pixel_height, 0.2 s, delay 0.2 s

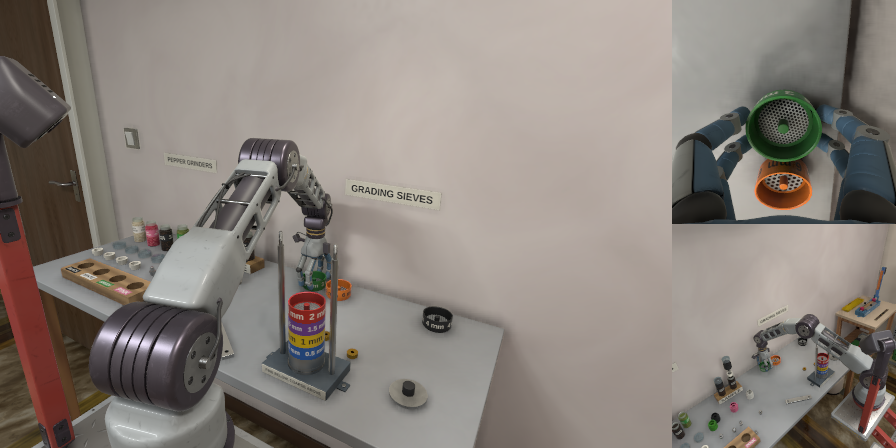R -53 571 1126, -1 100 0, 56 1 83, 73, tips 18 -45 146, 18 44 146, -18 44 146, -18 -44 147. Base. Camera 599, 1 32 95, 100 -3 0

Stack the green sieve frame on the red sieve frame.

R314275037500500500480t500521497i500469494m500469494r500531494 B500500500
